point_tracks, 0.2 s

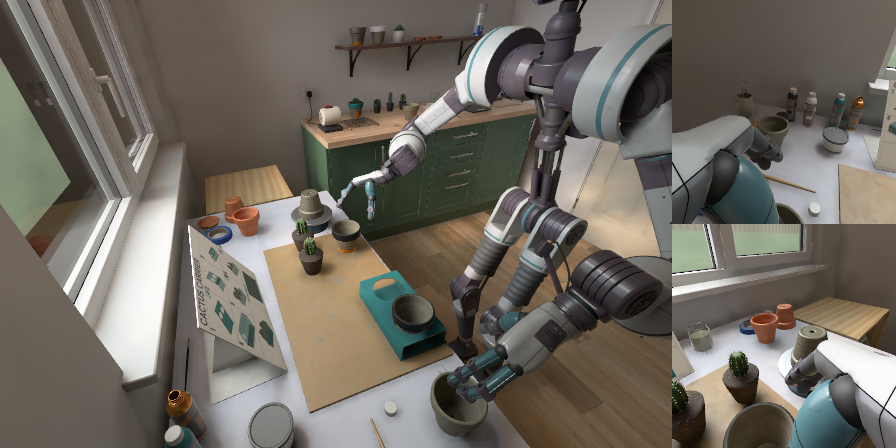R 72 -54 1160, -31 94 13, -76 -32 56, 119, tips 21 -13 152, 30 130 153, 6 130 155. L 259 244 583, -40 51 76, 62 -46 64, 119, tips 21 14 152, 30 -129 154, 6 -131 154. Base. Camera 760, -5 -84 -55
0: (364.5, 177.6, 1.145)
1: (369.6, 214.2, 1.121)
2: (339.9, 203.1, 1.199)
3: (0.021, -0.013, 0.152)
4: (0.030, 0.130, 0.153)
5: (0.006, 0.130, 0.155)
10: (528.7, 338.2, 0.492)
11: (484.4, 327.9, 0.628)
12: (459.1, 381.7, 0.539)
13: (0.021, 0.014, 0.152)
14: (0.030, -0.129, 0.154)
15: (0.006, -0.131, 0.154)
base: (0.000, 0.000, 0.000)

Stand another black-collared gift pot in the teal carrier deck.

0: (363.6, 176.4, 1.152)
1: (368.1, 212.9, 1.129)
2: (339.1, 201.6, 1.208)
3: (0.022, -0.014, 0.152)
5: (0.005, 0.130, 0.154)
10: (528.8, 338.2, 0.492)
11: (484.3, 327.9, 0.627)
12: (459.0, 381.7, 0.538)
13: (0.021, 0.013, 0.152)
